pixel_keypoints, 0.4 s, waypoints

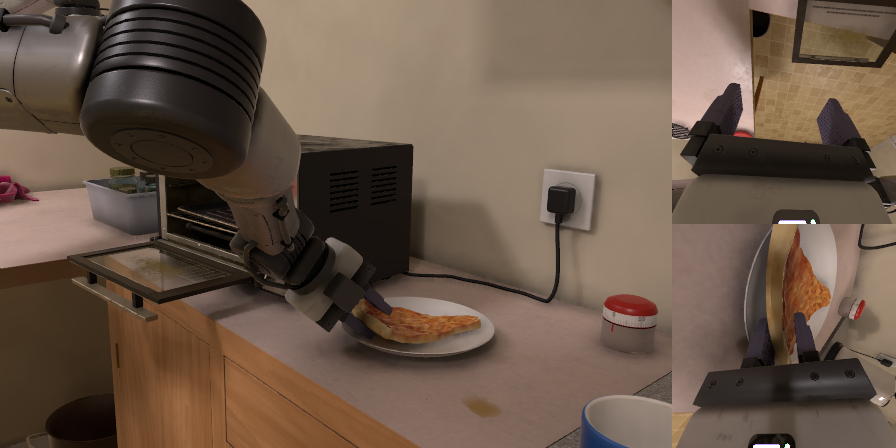R 42 116 778, 66 58 47, 60 -79 13, 26. L -423 -237 1028, -1 98 21, 61 17 -77, 94. Camera 314, 1 -98 -21

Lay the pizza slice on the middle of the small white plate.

R441539474497642476520599476 L243176500
